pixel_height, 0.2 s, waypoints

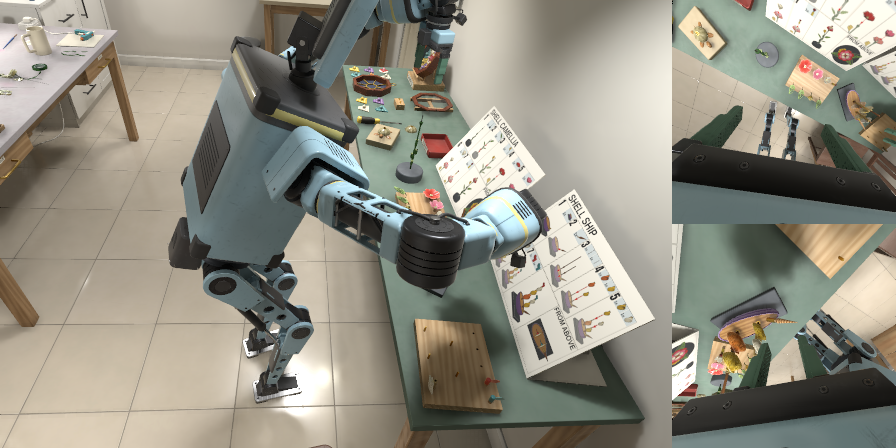R 359 704 710, -30 91 29, -69 0 -72, 38. L 300 447 1182, 0 100 0, 33 0 -94, 110. Base. Camera 890, 5 66 75, 100 -8 0

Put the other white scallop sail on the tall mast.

R452282163500529500500 L427070443500500500500 B501500500
